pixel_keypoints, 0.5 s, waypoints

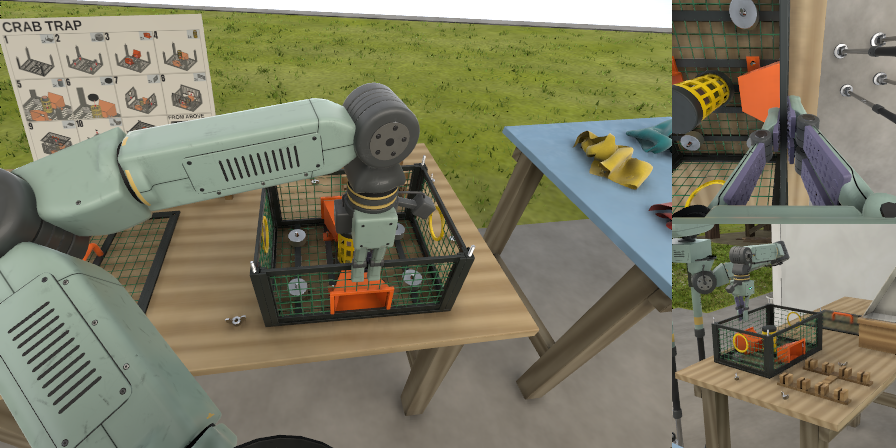R 46 71 513, 1 71 70, 10 70 -71, 5. Base. Head -24 44. Camera 551, 0 -72 -69

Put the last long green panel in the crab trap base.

R533482500525549512530581487 E499500
